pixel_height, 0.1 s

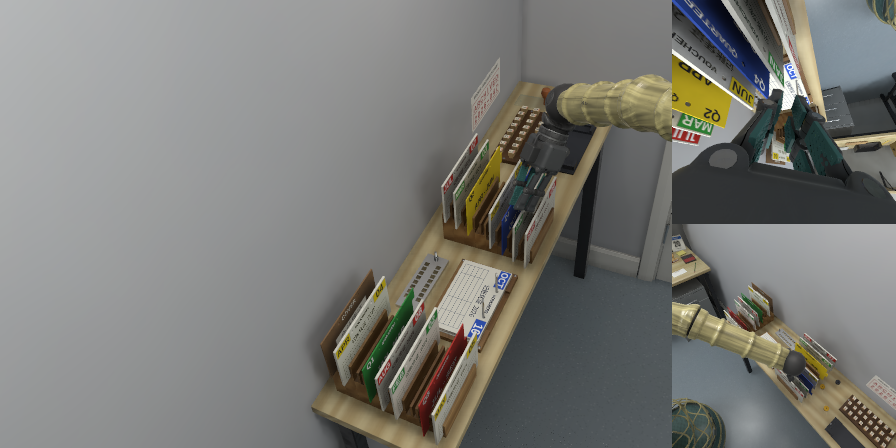R 237 1115 1136, -45 82 -37, 39 -19 -90, 15. Base. Camera 1317, -12 70 71, 99 17 0

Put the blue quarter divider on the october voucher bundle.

R520188213522472486500 B500500500
